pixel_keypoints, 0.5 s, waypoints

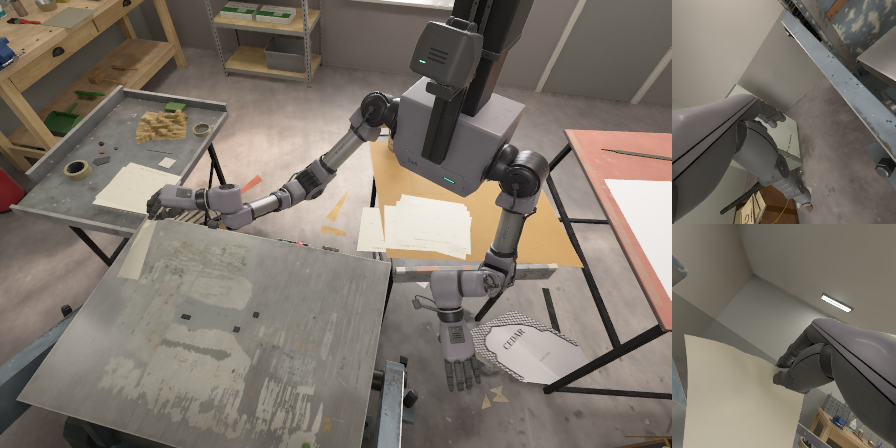R -526 -24 1037, -81 44 39, -57 -43 -70, 0, tips 15 38 125, 21 50 126, 5 49 127, -11 47 122, -28 49 109. L 301 369 941, 23 76 61, 5 -63 77, 96, tips 15 12 123, 26 -105 124, 5 -106 125, -16 -106 122, -40 -102 103. Base. Camera 1972, 0 -61 -80

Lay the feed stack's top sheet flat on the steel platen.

R344457500321489500315484500t502518493i499490497m500494497r500501500l500500500 L611670500609679500618741500t500500500 B487563517
